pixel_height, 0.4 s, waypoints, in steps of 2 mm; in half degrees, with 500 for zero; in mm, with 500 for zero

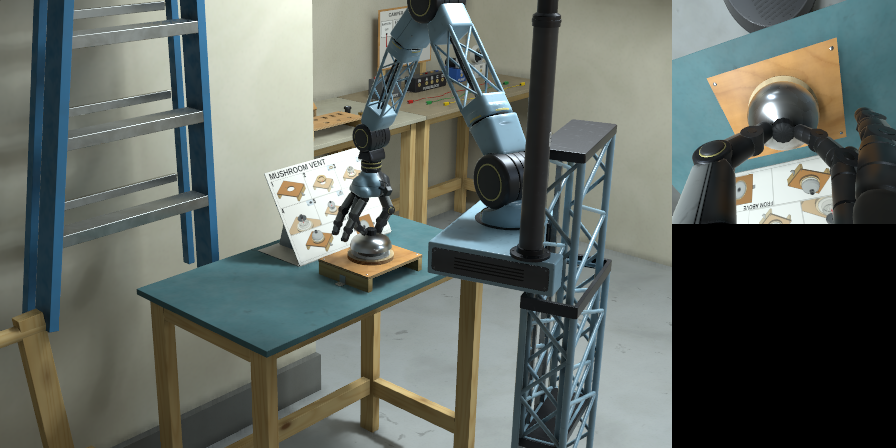R 100 987 2700, 0 100 -1, -89 0 -45, 25, tips 0 -26 175, 30 100 174, 0 22 177, -30 99 174. Camera 1989, 0 34 94, 100 0 0

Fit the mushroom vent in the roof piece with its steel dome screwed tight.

R370227500500598499485t500513495i500499500m500482494r500495502
